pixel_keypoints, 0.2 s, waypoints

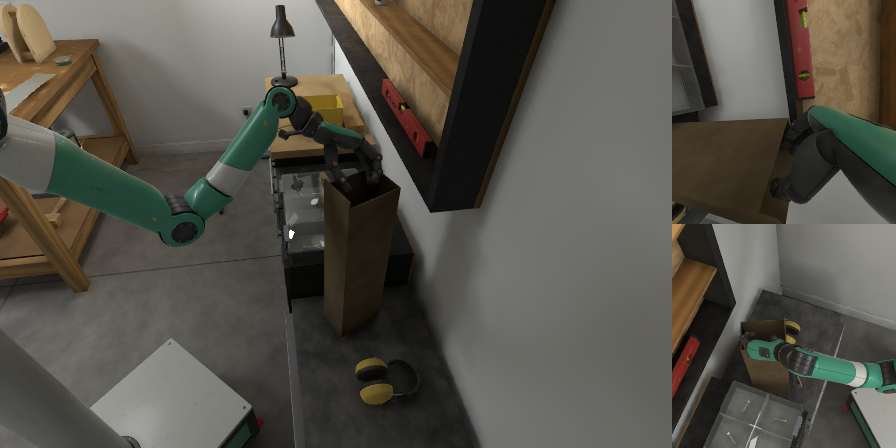R 58 -108 932, 37 93 5, 86 -36 37, 52, tips 22 22 153, 30 94 155, 6 95 155. Camera 1663, 1 -73 -68

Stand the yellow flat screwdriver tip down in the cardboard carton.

R502352479507427477533413481t500500500i500500500m500500500
